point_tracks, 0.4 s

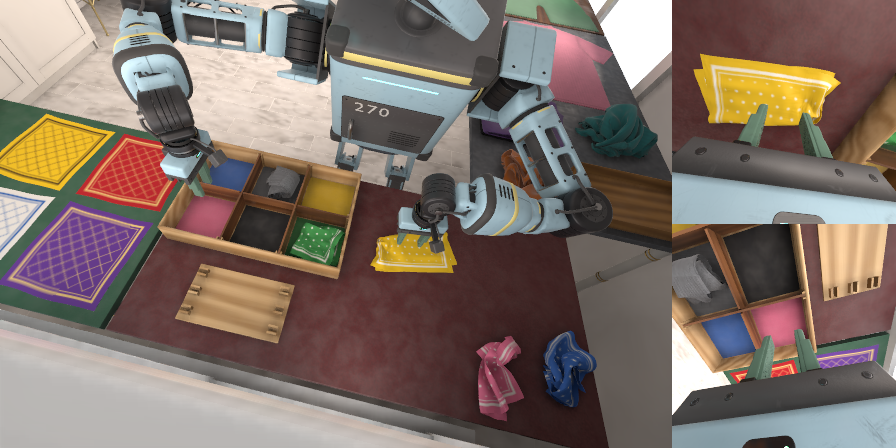R -308 -90 699, -8 52 85, -22 82 -52, 30. L 201 45 817, -8 51 86, -99 -12 -1, 45. Base. Camera 793, 9 -51 -86
0: (183.8, 145.9, 0.596)
1: (206.4, 176.0, 0.711)
2: (196.7, 192.3, 0.686)
10: (423.7, 216.3, 0.714)
11: (397.3, 238.3, 0.817)
12: (421.1, 241.2, 0.818)
base: (0.000, 0.000, 0.000)

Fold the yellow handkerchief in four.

0: (184.0, 145.9, 0.596)
1: (206.6, 176.1, 0.712)
2: (196.9, 192.3, 0.686)
10: (401.4, 219.6, 0.726)
11: (377.1, 241.8, 0.827)
12: (403.0, 242.9, 0.831)
